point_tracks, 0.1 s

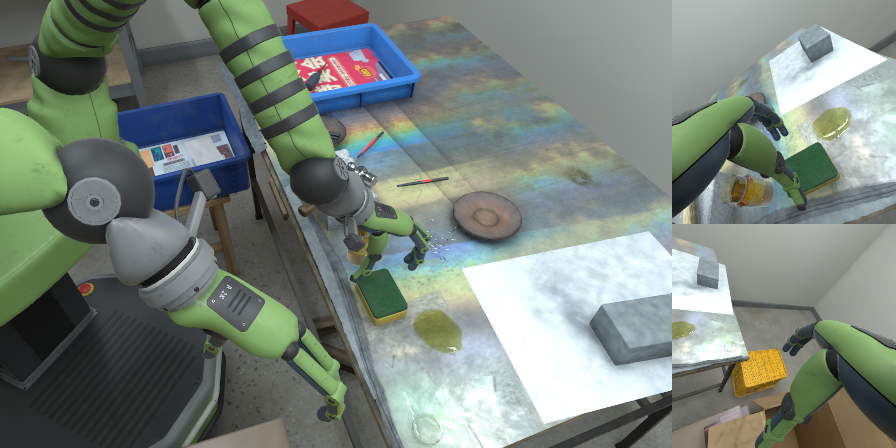R -71 154 509, -1 69 72, 91 30 -28, 118, tips 15 -28 141, 23 110 144, 6 110 144. L 82 76 855, 0 69 73, -94 24 -23, 86, tips 15 11 143, 23 -90 144, 6 -90 144. Camera 1462, 0 -69 -72
0: (251.8, 307.6, 0.422)
1: (208.6, 349.0, 0.528)
2: (326.9, 402.0, 0.489)
3: (0.015, -0.028, 0.141)
4: (0.023, 0.110, 0.144)
5: (0.006, 0.110, 0.144)
10: (388.9, 218.9, 0.768)
11: (354.1, 275.5, 0.843)
12: (411.3, 259.7, 0.867)
13: (0.015, 0.011, 0.143)
14: (0.023, -0.090, 0.144)
15: (0.006, -0.090, 0.144)

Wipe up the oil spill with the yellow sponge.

10: (389.6, 226.1, 0.767)
11: (356.6, 281.8, 0.843)
12: (409.7, 266.2, 0.866)
13: (0.015, 0.005, 0.145)
14: (0.023, -0.085, 0.144)
15: (0.006, -0.087, 0.144)
